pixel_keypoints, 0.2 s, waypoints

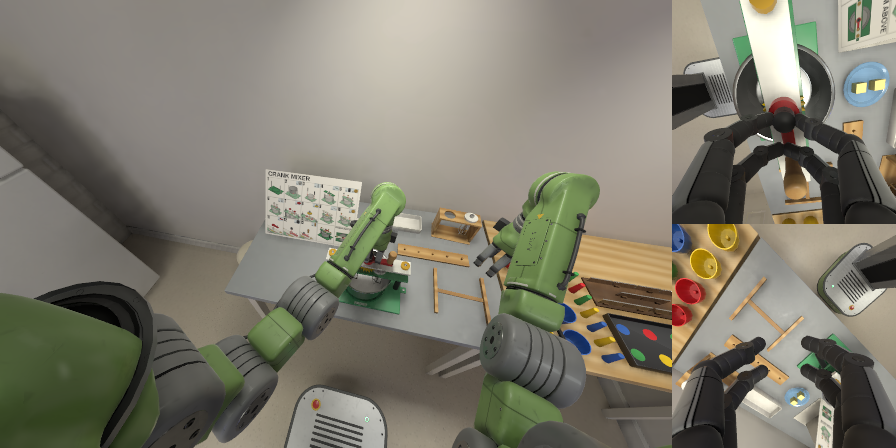R 428 108 616, 0 66 75, -85 39 -34, 39, tips 18 -28 147, 18 27 147, -18 27 147, -18 -27 147. L 128 105 743, 0 66 75, 40 -69 60, 18, tips 18 17 146, 18 -18 146, -18 -6 142, -18 6 142. Base. Camera 839, 0 -66 -75

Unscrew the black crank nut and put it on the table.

R680517500661549502646565497t500500500i500501500m500501500r500499500 L542509508537538502537547512t500484494i500522491m500510496r500490495
